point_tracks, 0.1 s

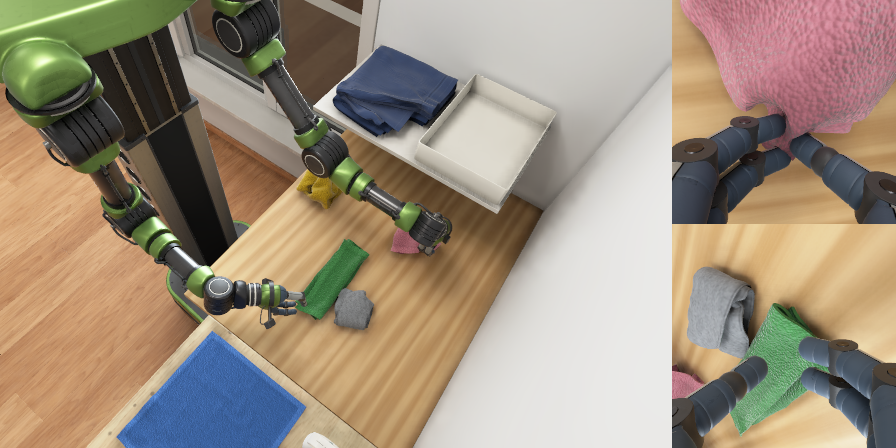R -110 230 1204, 56 35 75, -81 40 43, 21, tips 0 -20 146, 12 18 146, -12 19 146. L 298 76 1347, 2 47 88, 75 -60 30, 0, tips 0 12 145, 12 -7 147, -12 -2 146. Base. Camera 1241, 5 -52 -85
0: (267.1, 294.9, 1.114)
1: (301.8, 302.1, 1.195)
2: (290.5, 306.7, 1.213)
3: (0.000, -0.020, 0.146)
4: (0.012, 0.018, 0.146)
5: (-0.012, 0.019, 0.146)
10: (436.5, 229.7, 1.241)
11: (431.4, 245.1, 1.350)
12: (427.1, 248.9, 1.344)
13: (0.000, 0.012, 0.145)
14: (0.012, -0.007, 0.147)
15: (-0.012, -0.002, 0.146)
base: (0.000, 0.000, 0.000)

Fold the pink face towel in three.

0: (267.1, 295.0, 1.114)
1: (301.8, 302.2, 1.195)
2: (290.5, 306.8, 1.213)
4: (0.012, 0.018, 0.147)
10: (435.1, 227.3, 1.221)
11: (430.0, 243.0, 1.331)
12: (425.6, 246.9, 1.325)
13: (0.000, -0.017, 0.127)
14: (0.012, 0.018, 0.133)
15: (-0.012, 0.021, 0.133)
